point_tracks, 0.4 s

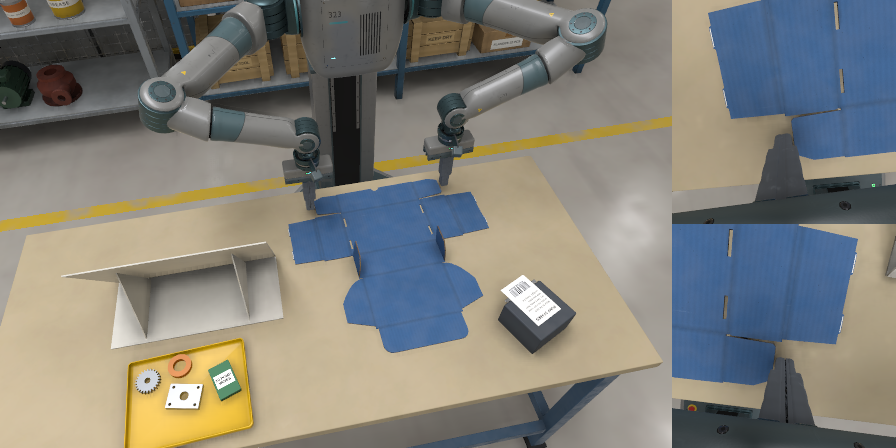R -75 -57 1383, 0 63 77, -98 15 -12, 0. L 322 -130 1425, 8 62 78, -98 20 -6, 0. Base. Camera 1068, -4 -63 -78
0: (307.0, 174.1, 1.290)
1: (312.4, 203.0, 1.384)
2: (305.6, 204.0, 1.382)
10: (446.8, 149.8, 1.331)
11: (439.4, 180.0, 1.424)
12: (445.9, 178.7, 1.425)
base: (0.000, 0.000, 0.000)

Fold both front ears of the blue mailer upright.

0: (306.8, 178.3, 1.301)
1: (313.2, 206.6, 1.396)
2: (304.7, 207.9, 1.393)
10: (446.8, 153.6, 1.342)
11: (439.4, 183.4, 1.436)
12: (445.8, 182.1, 1.437)
